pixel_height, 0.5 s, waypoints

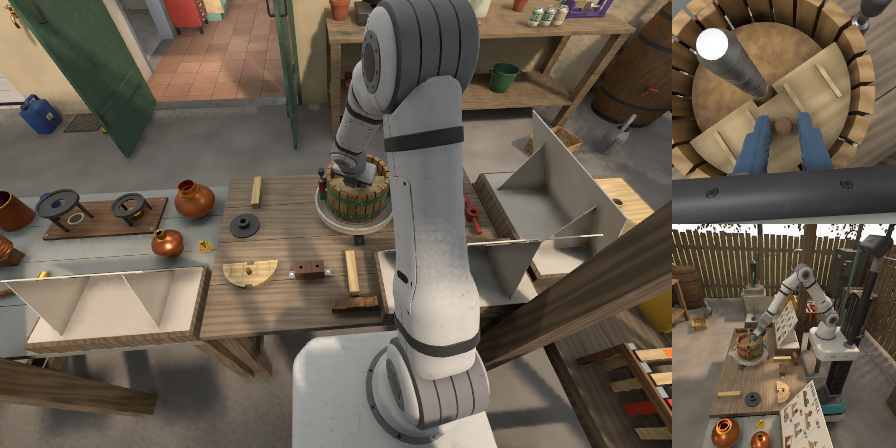R 71 625 626, 20 89 41, 90 0 -43, 24. Base. Head -5 53. Camera 819, 0 80 60, 100 0 0

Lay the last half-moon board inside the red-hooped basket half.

R353179234500500500500 B501500500 E499500
